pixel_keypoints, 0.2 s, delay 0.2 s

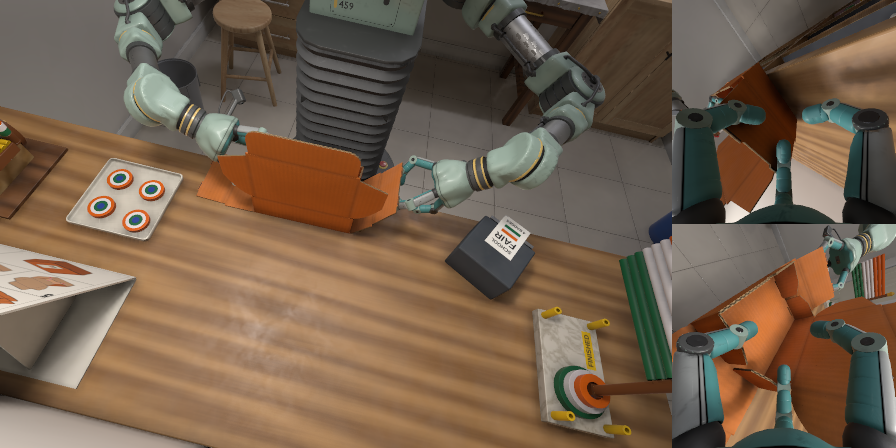R -133 -123 682, 84 43 34, 9 50 -86, 67, tips 0 -42 145, 36 21 144, -36 21 144. L 135 -57 698, -77 20 60, 61 52 60, 45, tips 0 31 133, 26 -15 133, -26 -15 133. Base. Camera 633, 11 -48 -87

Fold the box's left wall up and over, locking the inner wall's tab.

R382374524437405529433431514t500493500i500500500m482495499 L584402446543449460523422464t500499500i499500500m500500500 B500500500
